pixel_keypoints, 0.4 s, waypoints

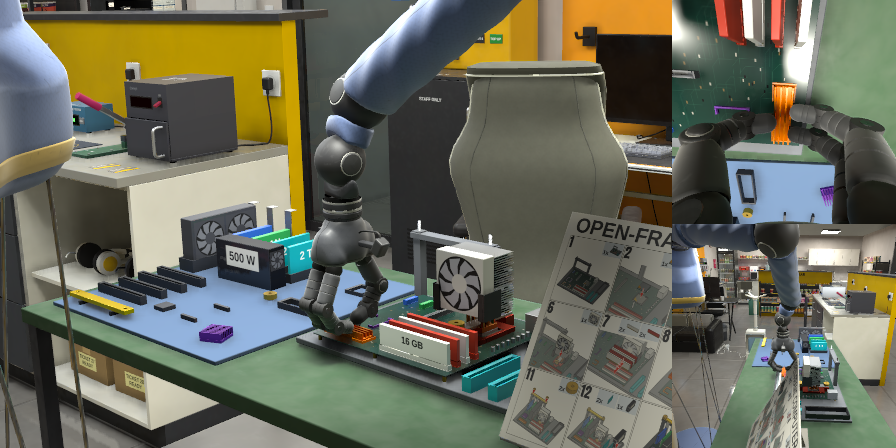R 18 159 1618, 5 96 26, -73 21 -65, 14, tips 0 -21 159, 15 16 161, -15 16 161. Base. Camera 577, -4 -97 -24

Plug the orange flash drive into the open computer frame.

R507550501516656498506661504t500516490i500489494m500487493 B500500500
